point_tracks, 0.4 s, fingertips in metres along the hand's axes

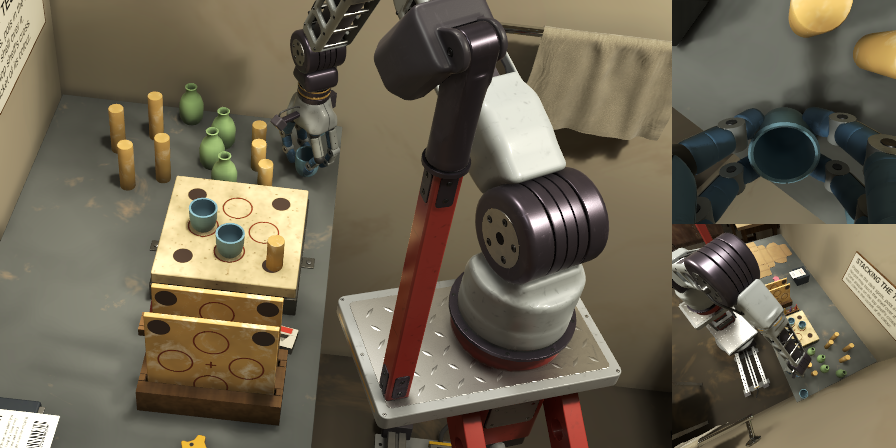R -53 -124 1892, -9 70 70, -67 -57 48, 25, tips 19 -21 147, 18 21 147, -18 21 147, -18 -21 147. Base. Camera 2054, 9 -70 -70
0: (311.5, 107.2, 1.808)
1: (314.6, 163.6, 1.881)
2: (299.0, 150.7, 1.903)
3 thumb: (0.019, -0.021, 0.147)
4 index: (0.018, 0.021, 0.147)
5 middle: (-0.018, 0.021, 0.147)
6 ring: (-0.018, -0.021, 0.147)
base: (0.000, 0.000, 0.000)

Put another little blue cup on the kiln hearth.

0: (299.3, 89.9, 1.735)
1: (300.6, 146.2, 1.814)
2: (289.2, 138.8, 1.826)
3 thumb: (0.019, -0.010, 0.143)
4 index: (0.018, 0.007, 0.142)
5 middle: (-0.018, 0.007, 0.142)
6 ring: (-0.018, -0.009, 0.143)
